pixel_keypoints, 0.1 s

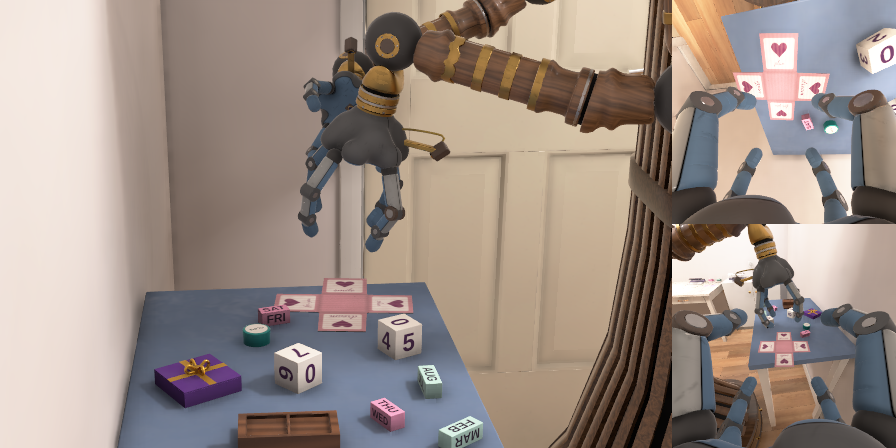R 21 -153 1878, -4 50 -86, -70 60 39, 140, tips 0 -80 179, 80 0 179, 0 80 179, -80 0 179. L 11 -5 1645, -24 89 38, 65 44 -62, 110, tips 0 65 179, 65 0 179, 0 -65 179, -64 0 179. Base. Camera 1472, 0 -95 -31

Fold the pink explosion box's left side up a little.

R514323500546319499479411500t500500500i500500500m500501500r499500500 L526389501537528500479469501t500500500i500500500m500500500r500500500
